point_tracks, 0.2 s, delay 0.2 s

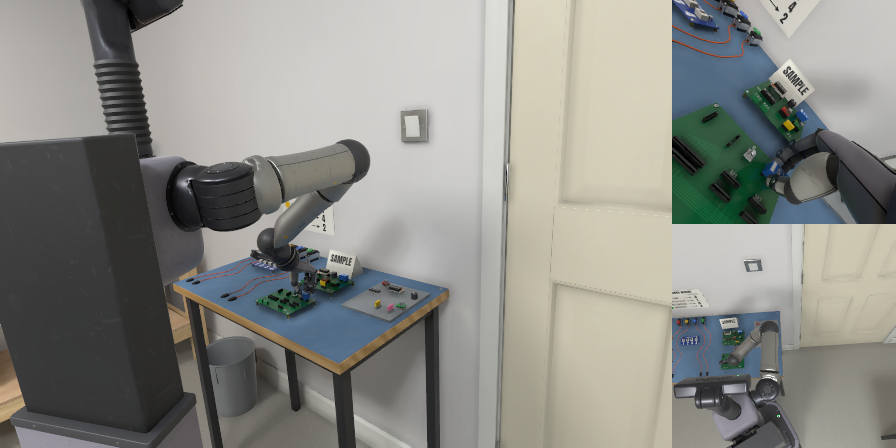R -87 190 1127, 5 96 26, 72 -22 66, 7, tips 13 29 104, 20 48 105, 4 49 105, -9 35 49. Base. Camera 495, -7 -97 -25
0: (299.6, 251.1, 1.096)
1: (299.2, 294.3, 1.119)
2: (306.7, 291.0, 1.136)
3: (0.013, 0.029, 0.104)
4: (0.020, 0.048, 0.105)
5: (0.004, 0.049, 0.105)
6: (-0.009, 0.035, 0.049)
base: (0.000, 0.000, 0.000)

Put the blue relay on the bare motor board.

0: (300.2, 254.8, 1.099)
1: (300.7, 297.5, 1.123)
2: (306.3, 295.1, 1.136)
3: (0.019, 0.066, 0.081)
4: (0.015, 0.027, 0.095)
5: (0.004, 0.031, 0.095)
6: (-0.009, 0.036, 0.047)
